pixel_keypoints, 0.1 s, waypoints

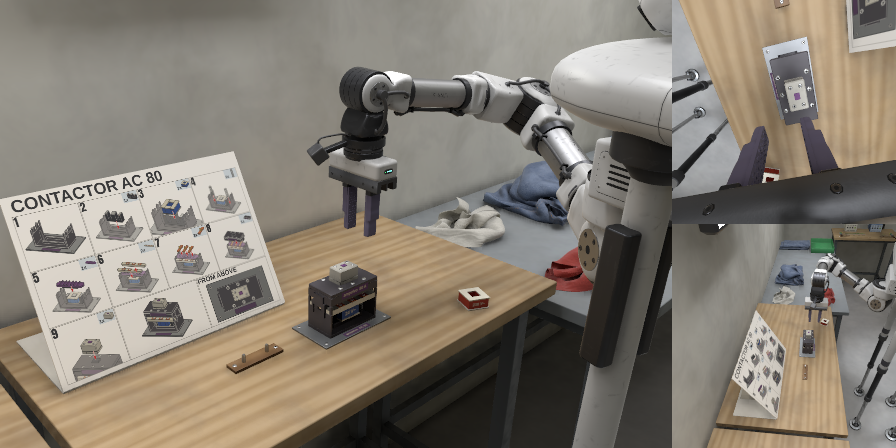R 40 1 1107, -3 93 37, -69 -29 67, 36. Base. Camera 1465, 2 -93 -37

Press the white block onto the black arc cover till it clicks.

R526397501544513488503488513 B500500500
